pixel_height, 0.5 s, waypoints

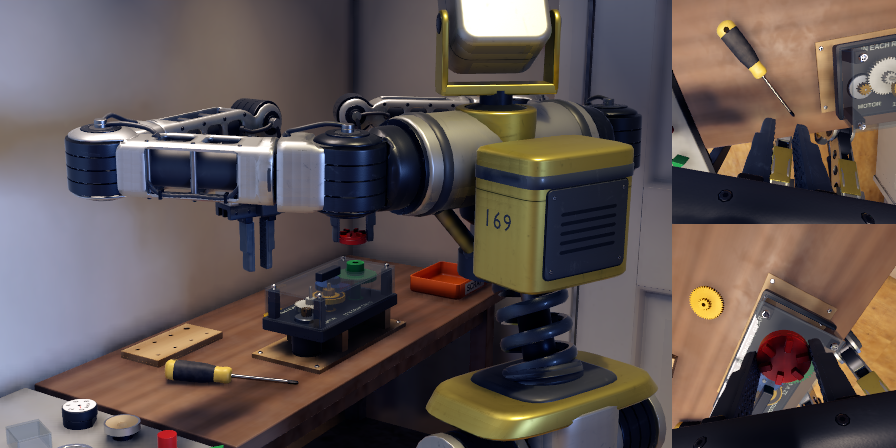R 29 434 1716, 0 100 0, 99 0 11, 47. L -116 413 1469, 0 100 0, 83 0 56, 18. Base. Camera 600, 0 24 97, 100 0 0

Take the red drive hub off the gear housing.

R349232156500620500490 L257260187500500500500 B500500500
